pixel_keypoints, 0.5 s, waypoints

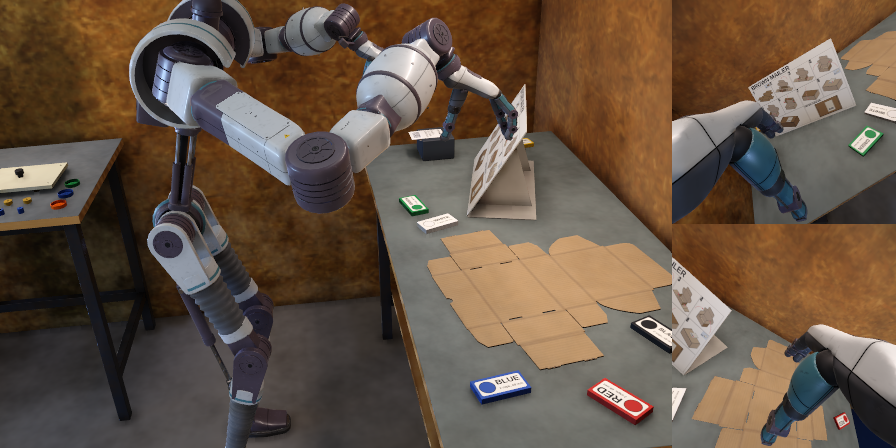R 327 -214 1621, 7 88 46, 100 -6 -3, 119, tips 21 -14 152, 30 130 154, 6 130 155. L 148 -394 2124, 7 88 47, -100 6 3, 119, tips 21 13 152, 30 -130 154, 6 -130 154. Base. Camera 946, -7 -88 -47

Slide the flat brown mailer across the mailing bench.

R640287499609365499668359499i500500500m500500500 L546248499525308499570303499 B489452499
